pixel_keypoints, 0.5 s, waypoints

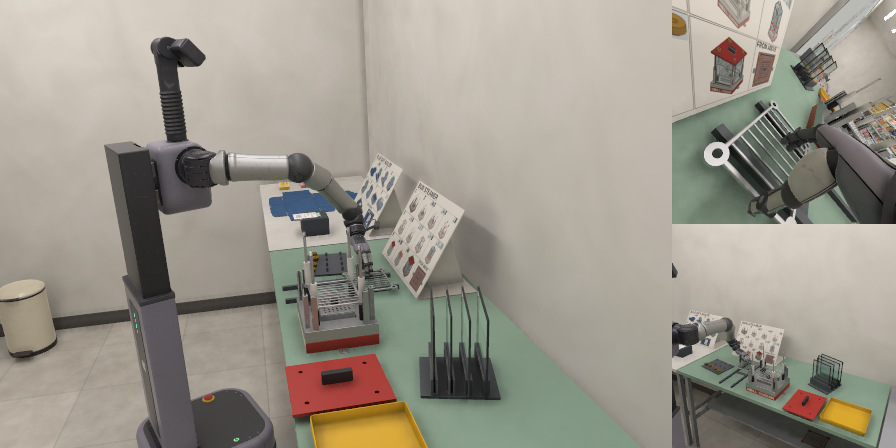R 97 149 1824, 8 98 21, 18 19 -97, 73, tips 12 -4 104, 20 82 105, 5 82 105, -8 34 55. Base. Camera 1503, -6 -95 -29

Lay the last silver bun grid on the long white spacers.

R526523503526571501532581506t500500500i500500500m500500500r500500499 B500500500
